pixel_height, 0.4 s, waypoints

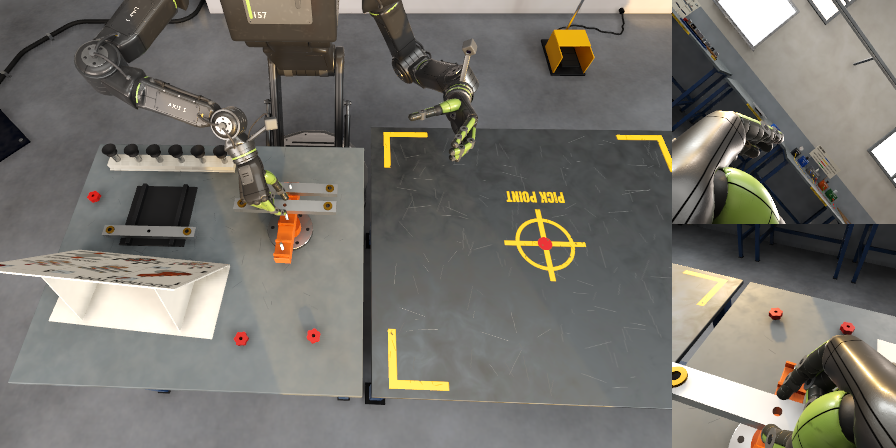R -149 821 472, 49 87 -4, -7 0 -100, 13, tips 15 28 124, 16 67 125, 7 45 63, -10 43 56, -22 42 51. L 181 624 525, -81 -13 -57, -59 17 79, 96, tips 15 12 123, 21 -106 124, 4 -106 125, -13 -107 122, -28 -104 102. Base. Camera 965, -2 89 45, 100 3 0

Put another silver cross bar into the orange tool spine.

R282204137500500500487t503520493i503480493m500500500r500500500l500500500 L432129341 B500500500
